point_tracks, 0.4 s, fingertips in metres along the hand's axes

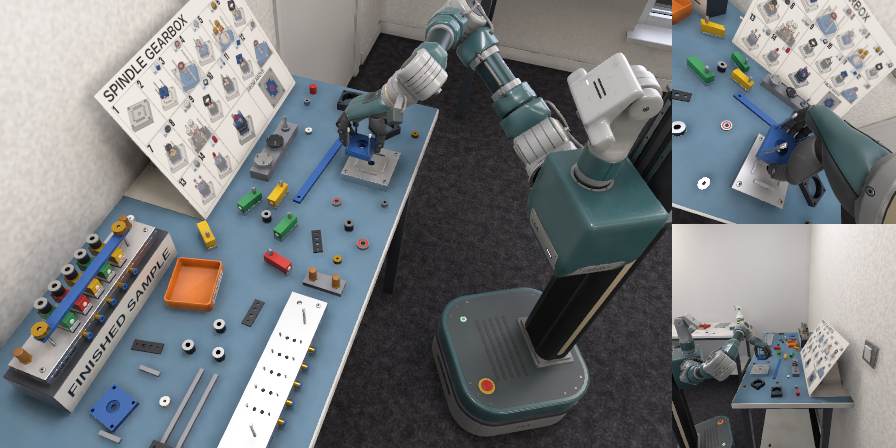R 56 -174 1162, 0 62 79, -93 -28 22, 53, tips 15 13 124, 21 80 125, 4 80 125, -12 80 122, -27 76 109. Base. Camera 915, 0 -61 -79
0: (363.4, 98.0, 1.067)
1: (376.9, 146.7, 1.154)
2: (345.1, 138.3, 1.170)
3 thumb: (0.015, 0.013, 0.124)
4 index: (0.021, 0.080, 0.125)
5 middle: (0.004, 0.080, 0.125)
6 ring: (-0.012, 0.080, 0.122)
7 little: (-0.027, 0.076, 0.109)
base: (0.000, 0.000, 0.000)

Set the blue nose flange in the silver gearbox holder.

0: (375.2, 108.3, 1.115)
1: (384.7, 153.3, 1.203)
2: (360.3, 147.0, 1.216)
3 thumb: (0.016, 0.033, 0.121)
4 index: (0.021, 0.069, 0.124)
5 middle: (0.004, 0.073, 0.124)
6 ring: (-0.013, 0.077, 0.121)
